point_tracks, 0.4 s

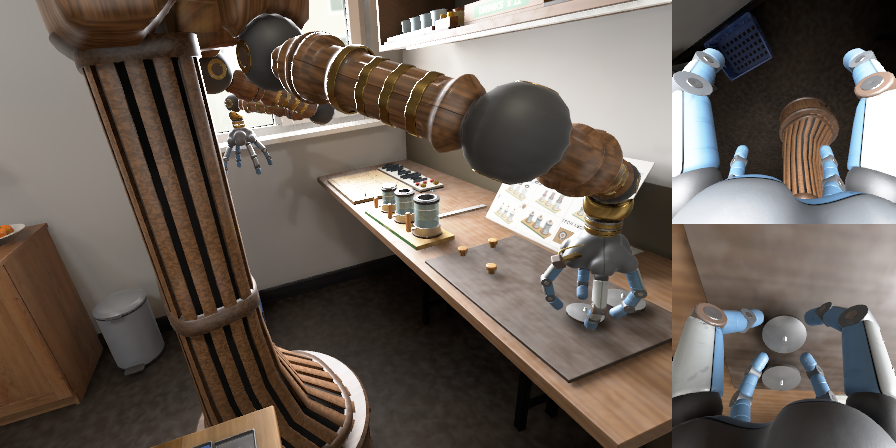R 543 178 776, 11 91 39, 40 -40 82, 84, tips 0 -52 179, 52 0 179, 0 52 179, -51 0 179. L -400 -258 1631, 11 91 40, 80 -32 50, 195, tips 0 110 179, 110 0 179, 0 -110 179, -110 0 179. Base. Camera 570, -12 -91 -39
0: (595.4, 256.5, 0.729)
1: (590.0, 320.1, 0.733)
2: (581.8, 291.5, 0.819)
3: (0.000, -0.052, 0.179)
4: (0.052, 0.000, 0.179)
5: (0.000, 0.052, 0.179)
6: (-0.051, 0.000, 0.179)
10: (241.4, 139.9, 1.584)
11: (268.4, 160.9, 1.686)
12: (224.5, 172.3, 1.577)
13: (0.000, 0.110, 0.179)
14: (0.110, 0.000, 0.179)
15: (0.000, -0.110, 0.179)
16: (-0.110, 0.000, 0.179)
base: (0.000, 0.000, 0.000)

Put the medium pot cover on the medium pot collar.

0: (593.5, 261.3, 0.733)
1: (587.9, 321.7, 0.746)
2: (581.3, 297.8, 0.816)
3: (0.000, -0.042, 0.179)
4: (0.042, 0.000, 0.179)
5: (0.000, 0.041, 0.179)
6: (-0.040, 0.000, 0.179)
10: (241.4, 139.9, 1.584)
11: (268.3, 160.9, 1.686)
12: (224.5, 172.3, 1.577)
